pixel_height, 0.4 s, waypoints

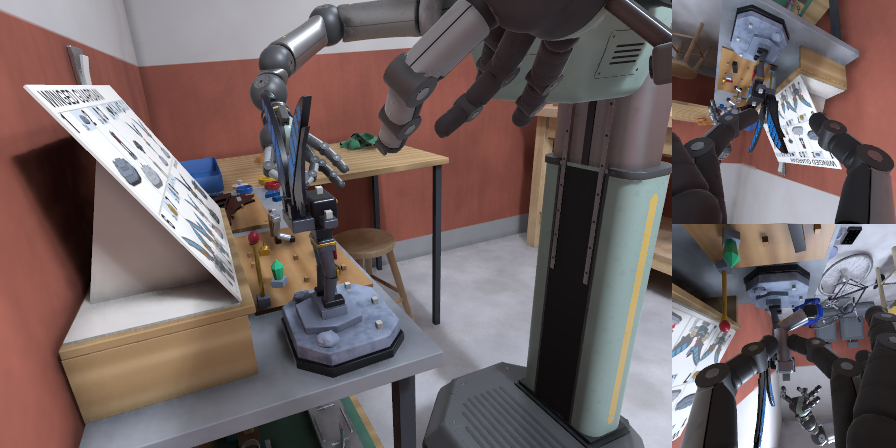R -80 175 711, 26 63 -73, 95 -1 33, 6, tips 0 -14 144, 23 79 145, 0 10 146, -23 79 145. L 61 39 296, -45 75 48, -73 1 -69, 48, tips 0 33 145, 23 -102 129, 0 -32 147, -23 -102 129. Base. Camera 345, -3 34 94, 100 8 0

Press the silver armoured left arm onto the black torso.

R300180192501501500494t500519491i500500500m500472484r500500500 L426123306500500500499t500500500i500501501m500501500r500501501 B500500500
